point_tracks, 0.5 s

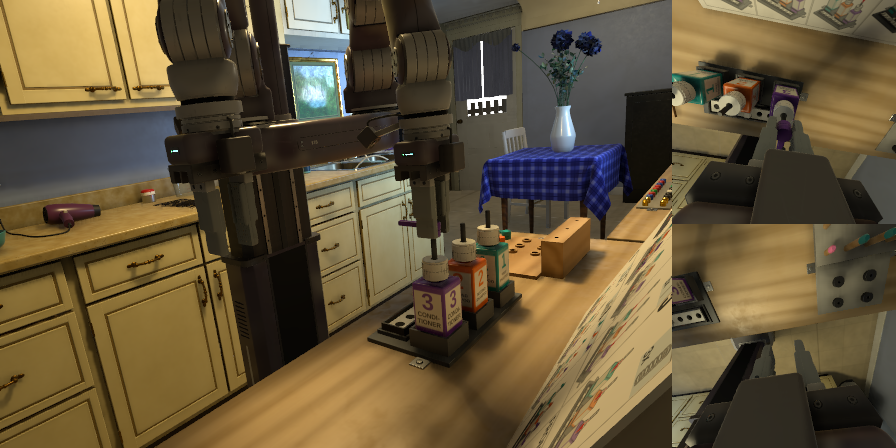R -119 17 502, 11 96 24, -67 25 -70, 30. L 136 3 611, 12 97 23, -66 25 -71, 22. Base. Camera 347, -11 -97 -23
0: (212.8, 132.6, 0.474)
1: (249.1, 232.3, 0.520)
2: (212.7, 244.2, 0.485)
10: (425.9, 139.2, 0.584)
11: (424.3, 229.4, 0.597)
12: (439.5, 221.8, 0.626)
base: (0.000, 0.000, 0.000)

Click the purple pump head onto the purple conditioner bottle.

0: (213.0, 132.5, 0.474)
1: (249.2, 232.1, 0.520)
2: (212.9, 244.1, 0.485)
10: (426.4, 147.5, 0.586)
11: (426.4, 236.4, 0.602)
12: (438.6, 230.0, 0.626)
